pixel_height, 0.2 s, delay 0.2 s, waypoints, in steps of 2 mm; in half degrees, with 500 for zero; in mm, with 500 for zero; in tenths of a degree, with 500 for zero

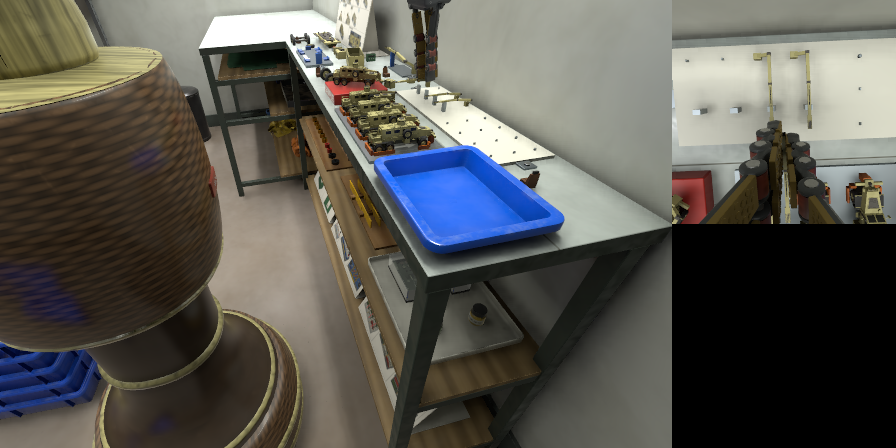R 187 188 739, 14 99 3, 22 0 -98, 2. Base. Camera 1052, -2 62 78, 100 4 0

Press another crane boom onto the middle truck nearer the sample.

R406082430499502500498 B500500500
